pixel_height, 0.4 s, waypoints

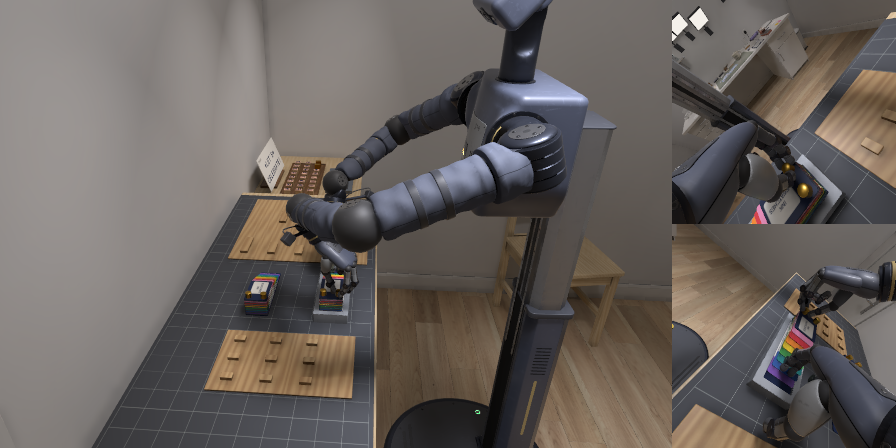R 5 749 1188, -1 100 -2, -8 -2 -100, 68, tips 15 5 124, 24 88 125, 6 88 125, -10 41 66, -22 39 59. L 8 711 993, 0 100 0, -91 0 41, 6, tips 15 -35 124, 23 -56 125, 5 -57 125, -9 -40 63, -21 -39 56. Base. Camera 802, 0 47 88, 100 0 0

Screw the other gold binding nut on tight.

R336261048502500499501t500500500i500500500m500502501r500500500l500501500 L337289092500570500494t502481493i498509496m500509495r500500496l500500497 B500500500
